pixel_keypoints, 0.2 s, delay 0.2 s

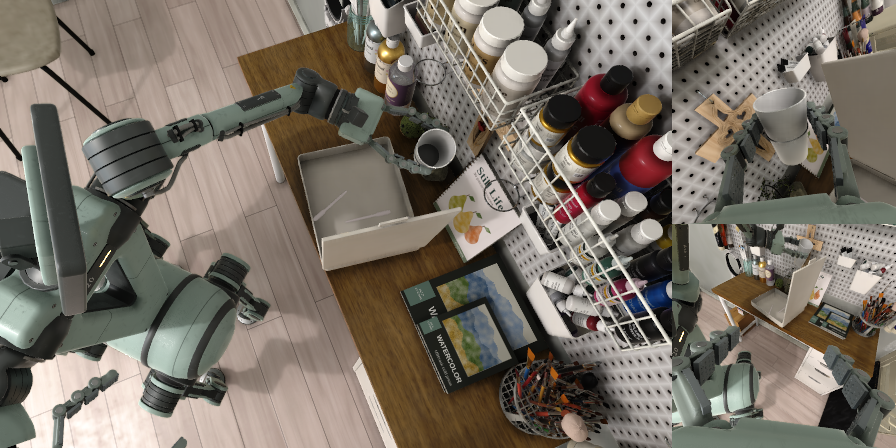R -249 244 624, 52 -48 71, 75 65 -11, 116. L 167 -134 836, 91 40 8, -40 92 3, 63. Camera 1083, 0 -34 -94

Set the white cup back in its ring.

R231875500 L572368473632434452643375476
